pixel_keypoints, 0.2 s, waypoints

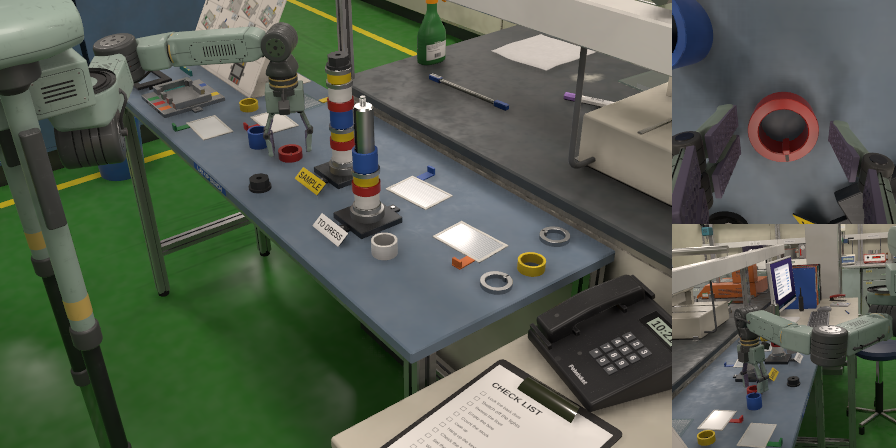R -106 -180 1817, 6 84 53, 100 -7 0, 72. Base. Camera 843, -6 -84 -53

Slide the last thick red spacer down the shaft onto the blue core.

R448311501437385501469382501 B500500500
